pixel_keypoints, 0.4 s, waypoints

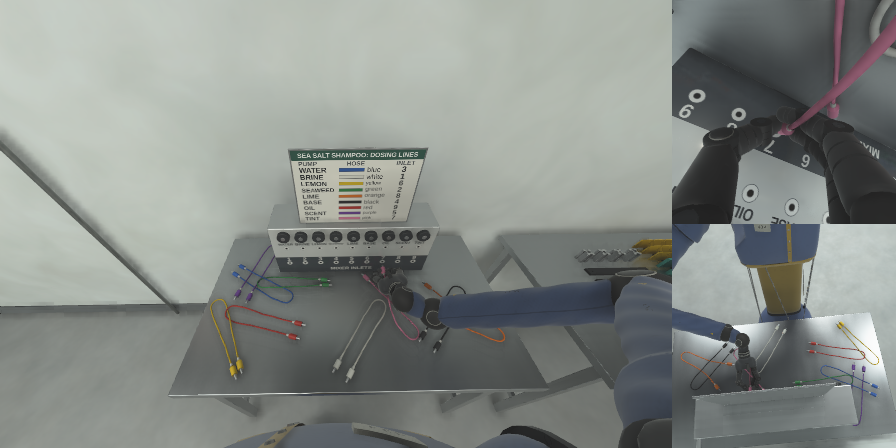R 214 213 975, 0 -10 99, -91 40 4, 0, tips 0 -13 175, 15 0 173, -15 18 178. Base. Camera 1749, 0 -73 -68

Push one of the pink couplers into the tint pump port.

R555587497550571497546574497t500523488i500491495m500476490 B500500500
